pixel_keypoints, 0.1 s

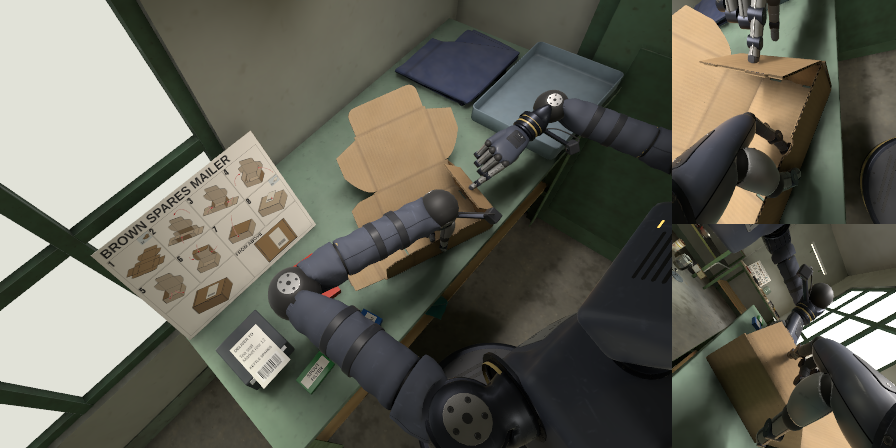R 349 -109 968, -50 57 66, -56 37 -74, 72, tips 15 -13 123, 15 106 124, 6 43 74, -10 40 66, -21 39 59. L 255 40 958, 11 72 69, -23 69 -69, 38, tips 19 -29 125, 24 -50 124, 1 -114 126, -8 -23 92, -21 -38 93. Camera 1712, -14 -50 -86

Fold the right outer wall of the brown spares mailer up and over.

R675374514638416508633435511t500499500i499503499m500500500r500500500l500500500 L607468513604536511605518502t496489497i499504498m503499501r500502498l501499501
